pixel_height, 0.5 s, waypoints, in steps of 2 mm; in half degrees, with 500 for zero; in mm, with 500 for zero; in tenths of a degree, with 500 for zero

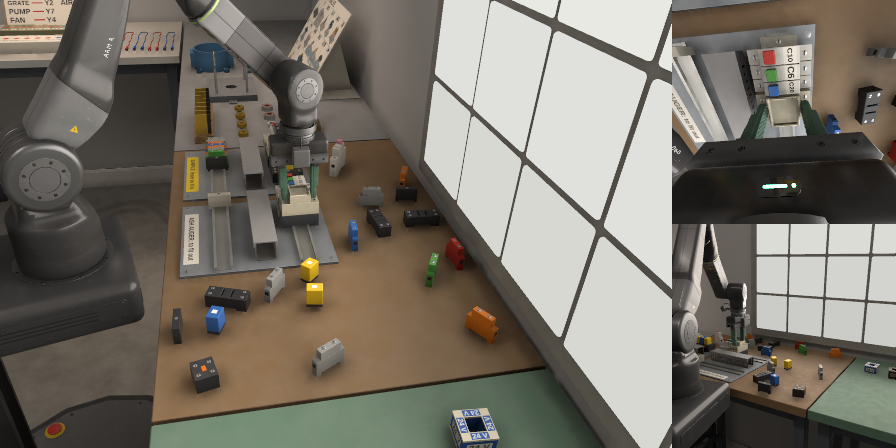R -59 564 1003, 0 100 0, 98 0 21, 48. Base. Camera 1494, 2 54 84, 100 -3 0

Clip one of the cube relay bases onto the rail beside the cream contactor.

R295183478500499500501 B500501500
